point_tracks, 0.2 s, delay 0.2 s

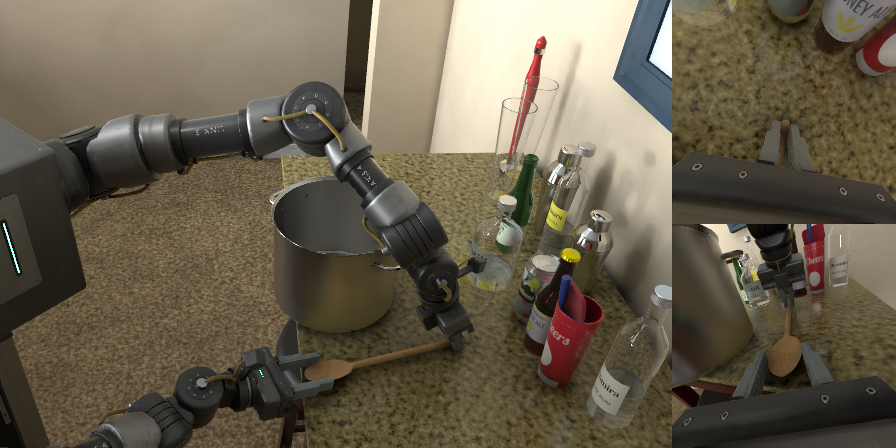R -29 247 1076, 87 -8 48, 44 56 -70, 47. L 213 206 1155, 31 68 66, 34 57 -75, 12. Camera 865, 5 -80 -60
0: (250.1, 385.0, 1.018)
1: (309.3, 356.5, 1.099)
2: (326.0, 385.3, 1.052)
10: (440.1, 297.4, 1.076)
11: (458.0, 343.9, 1.144)
12: (449.6, 331.5, 1.167)

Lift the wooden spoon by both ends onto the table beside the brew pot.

0: (250.1, 388.7, 1.024)
1: (309.9, 361.9, 1.102)
2: (324.4, 386.9, 1.061)
10: (439.2, 301.2, 1.081)
11: (455.3, 344.9, 1.154)
12: (450.1, 337.0, 1.168)
